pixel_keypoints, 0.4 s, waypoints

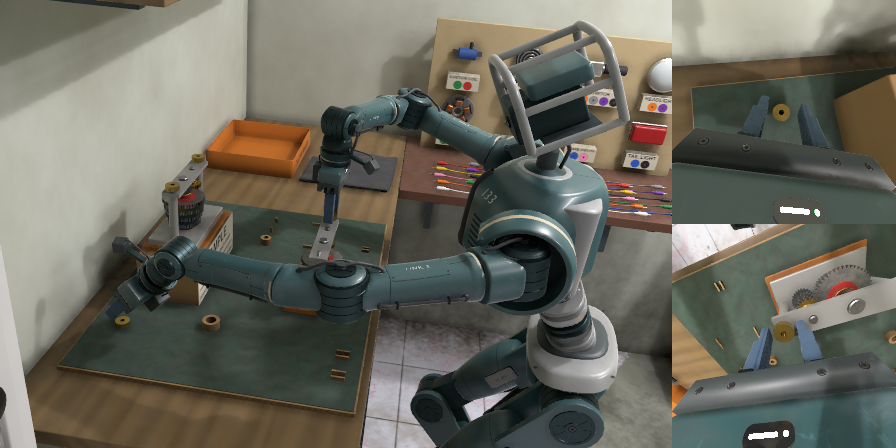R -11 -23 1471, -8 88 46, -23 43 -87, 35. L -410 158 1284, -64 48 60, 47 -37 80, 42. Base. Camera 825, 8 -88 -46

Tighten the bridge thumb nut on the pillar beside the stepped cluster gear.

R499408500498477496490489504 L317580499 B500500500
